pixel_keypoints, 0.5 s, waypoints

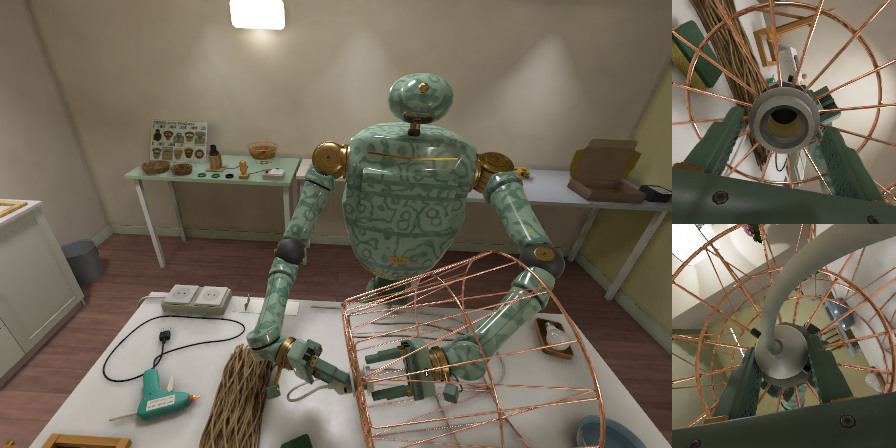R 16 335 676, 88 27 -39, 9 71 70, 38. L 82 327 677, -98 18 -7, -18 -98 -3, 68. Base. Camera 794, 3 -86 -51

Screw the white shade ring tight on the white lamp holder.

R460697500506730520506735481 L591709501533708543542747456
